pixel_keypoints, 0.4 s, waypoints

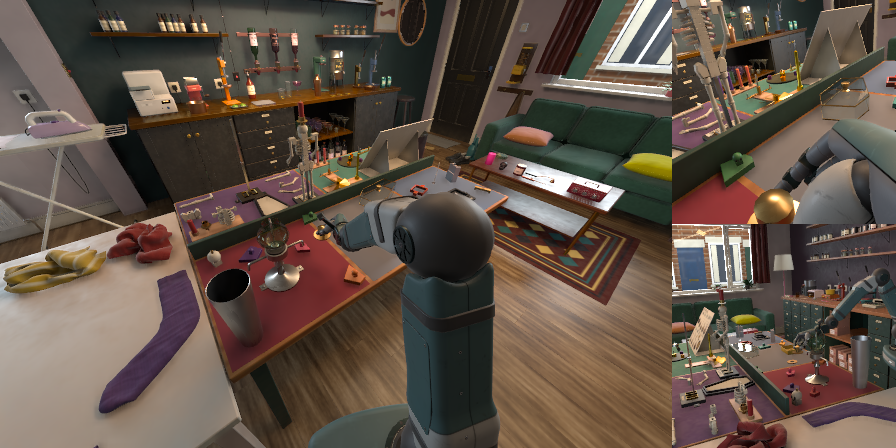R -46 17 826, -67 26 70, 50 -54 68, 16, tips 14 24 124, 15 66 125, 7 45 63. Camera 1455, 0 -78 -62

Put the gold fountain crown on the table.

R510519571486534569489528556t501511497i501488497m500500500
